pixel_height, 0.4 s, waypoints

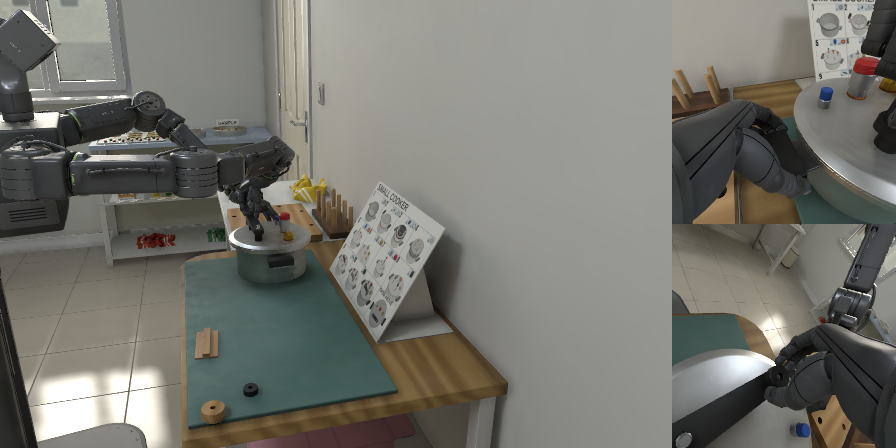R -229 458 1402, -1 100 1, -74 -1 67, 26, tips 13 20 105, 20 58 105, 6 57 105, -8 34 55, -18 33 50. L -214 532 1493, 18 77 -62, -96 0 -27, 60, tips 13 -3 105, 18 -76 105, 3 -76 105, -11 -76 102, -23 -77 91. Base. Camera 624, 0 33 94, 100 0 0

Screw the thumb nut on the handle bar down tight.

R251212165500497499497t500499500i500494500m500498500r500500500l500501500 L262226092500500500485t500495500i499503501m500501500r501500500l500500500 B500500500
